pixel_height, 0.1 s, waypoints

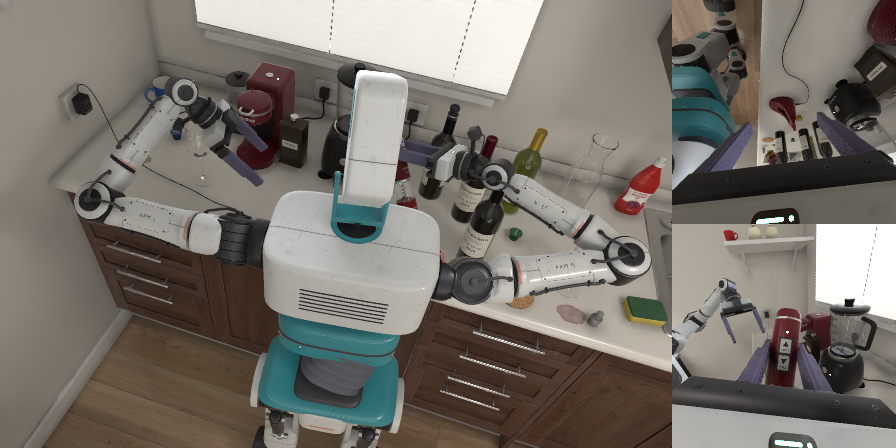R 200 765 956, -84 19 51, 55 25 80, 46. L -121 856 969, 64 77 1, -2 0 100, 120. Base. Camera 1114, 6 74 67, 100 -8 0

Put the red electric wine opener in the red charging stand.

R372151319507494506490 L258162258500499500500 B499500500
